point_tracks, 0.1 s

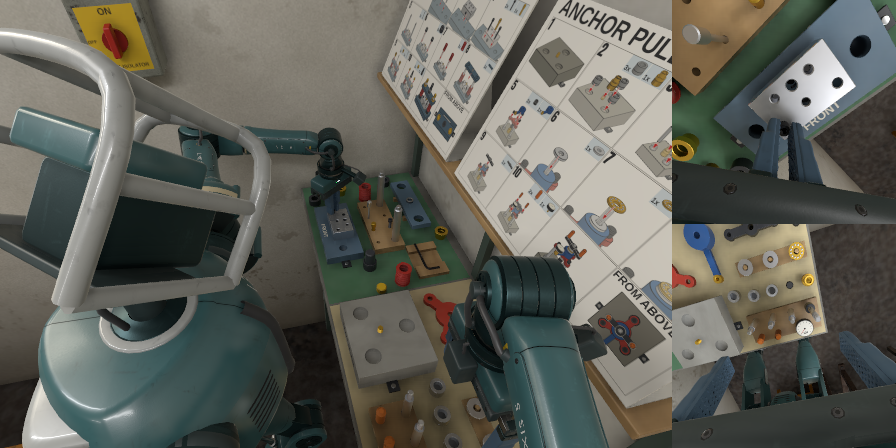R 167 209 472, 3 72 69, 16 68 -72, 110. L -9 -45 1077, 3 72 69, -68 52 -52, 11. Base. Camera 1605, -3 -72 -69
0: (495.6, 343.3, 0.390)
1: (450.8, 344.8, 0.519)
2: (494.6, 450.9, 0.426)
10: (330.1, 172.2, 0.994)
11: (328.1, 209.8, 1.069)
12: (335.5, 204.3, 1.085)
base: (0.000, 0.000, 0.000)

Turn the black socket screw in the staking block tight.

0: (495.4, 343.0, 0.390)
1: (450.6, 344.6, 0.519)
2: (494.5, 450.5, 0.426)
10: (330.2, 171.8, 0.995)
11: (328.3, 207.5, 1.076)
12: (335.1, 205.9, 1.080)
